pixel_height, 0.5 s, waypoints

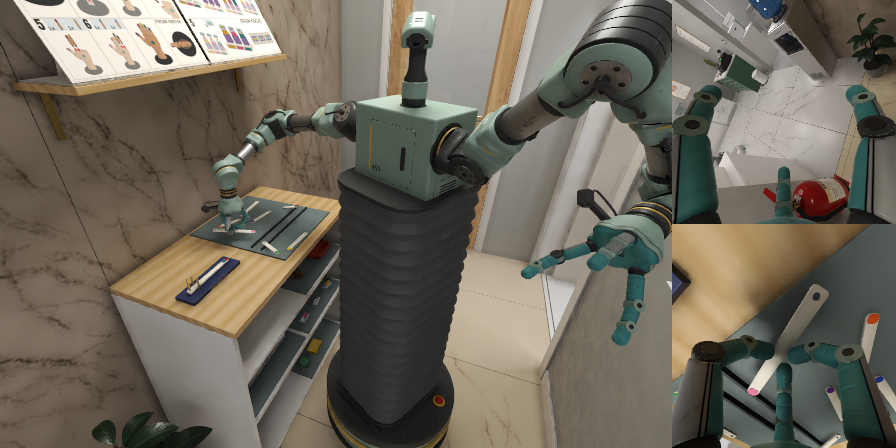R -402 690 1129, -4 100 1, 0 -1 100, 16, tips 0 -20 133, 10 7 132, -13 8 131. L 350 340 381, -78 41 -47, -37 30 88, 142, tips 0 82 147, 71 -41 147, -71 -41 147. Base. Camera 732, -1 51 86, 100 1 0

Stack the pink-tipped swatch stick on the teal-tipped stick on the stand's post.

R219239071504441528485t500504498i499495498m501499499 L579289392500500500500 B500500500
